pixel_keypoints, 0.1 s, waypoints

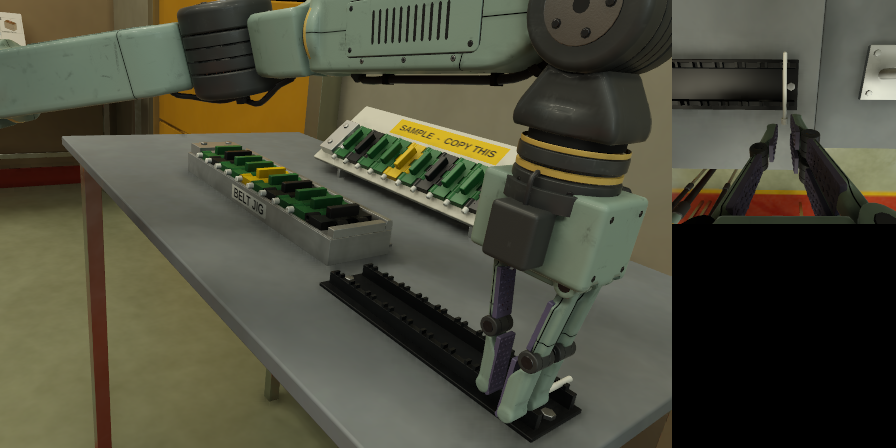R 124 111 380, -12 93 34, 58 34 -74, 15. Base. Camera 269, 11 -94 -34

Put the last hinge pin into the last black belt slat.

R713500503653713501694753501 B500500500
